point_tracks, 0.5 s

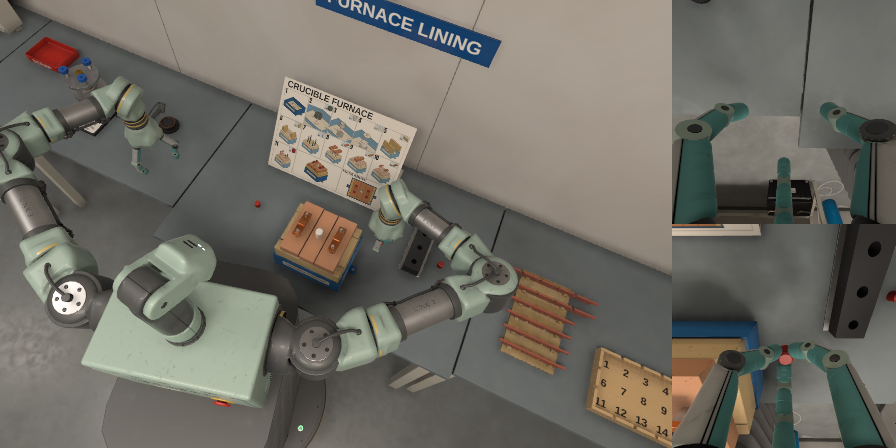R 127 46 1176, -6 44 90, 57 75 -33, 11, tips 0 -11 146, 12 7 146, -13 8 146. L -520 -196 1200, -6 45 89, 99 -7 10, 90, tips 0 54 147, 46 -27 147, -46 -27 147. Base. Camera 1953, 6 -45 -89
0: (387.0, 220.2, 1.069)
1: (376.5, 234.9, 1.181)
2: (383.1, 243.3, 1.171)
3: (0.000, -0.011, 0.146)
4: (0.012, 0.007, 0.146)
5: (-0.013, 0.008, 0.146)
10: (140.4, 128.1, 1.093)
11: (175.0, 154.2, 1.205)
12: (135.5, 156.1, 1.194)
13: (0.000, 0.054, 0.147)
14: (0.046, -0.027, 0.147)
15: (-0.046, -0.027, 0.147)
base: (0.000, 0.000, 0.000)

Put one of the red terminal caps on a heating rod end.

0: (356.0, 215.7, 0.966)
1: (348.0, 232.9, 1.078)
2: (354.4, 241.3, 1.069)
3: (0.000, 0.008, 0.134)
4: (-0.014, -0.007, 0.128)
5: (0.012, -0.006, 0.129)
